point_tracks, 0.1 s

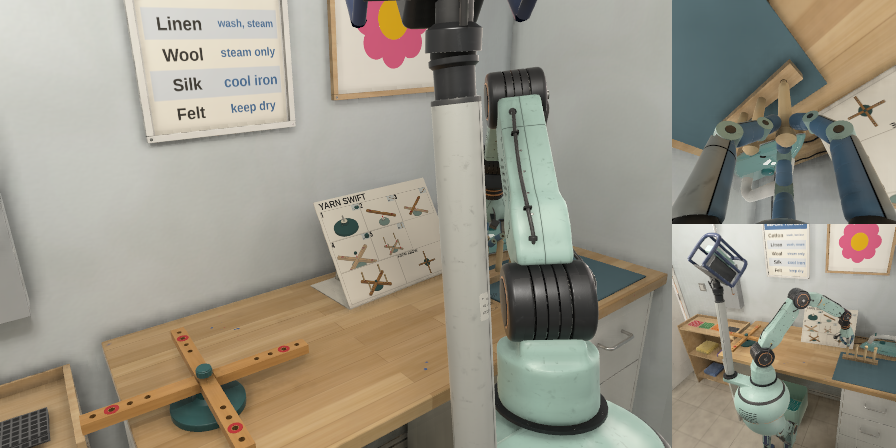R 419 48 1346, 8 84 54, -78 -29 56, 12, tips 0 -12 146, 13 8 145, -12 7 146. Base. Camera 618, -4 -95 -31
0: (489.5, 203.3, 1.281)
1: (490.9, 242.0, 1.337)
2: (480.0, 238.5, 1.355)
3: (0.000, -0.012, 0.146)
4: (0.013, 0.008, 0.145)
5: (-0.012, 0.007, 0.146)
base: (0.000, 0.000, 0.000)

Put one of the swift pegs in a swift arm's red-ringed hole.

0: (489.8, 197.9, 1.276)
1: (489.2, 236.3, 1.336)
2: (482.2, 234.1, 1.347)
3: (0.000, 0.002, 0.138)
4: (-0.006, -0.003, 0.134)
5: (0.006, -0.004, 0.134)
